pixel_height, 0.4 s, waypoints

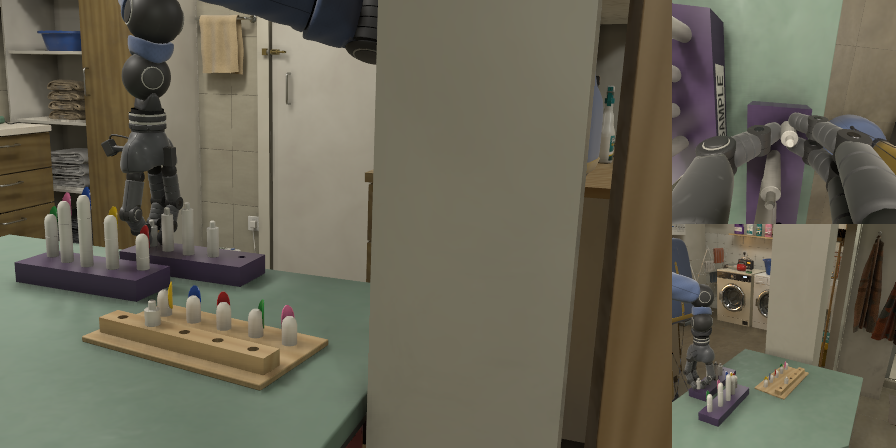R -313 283 1173, -3 100 5, 36 -3 93, 5, tips 0 -14 176, 15 15 178, -15 13 178. Camera 341, 0 22 98, 100 -2 0

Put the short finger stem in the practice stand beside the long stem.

R149232057500500500497t500500500i500500500m500500499
